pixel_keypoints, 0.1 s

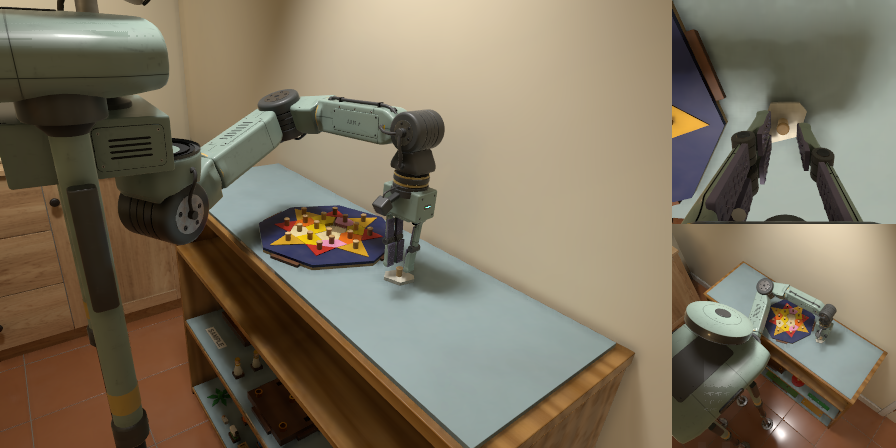R 125 67 853, -5 91 40, 66 33 -67, 26. Base. Camera 457, 5 -91 -41

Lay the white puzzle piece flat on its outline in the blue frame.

R570473507554553506572566506 B500500500
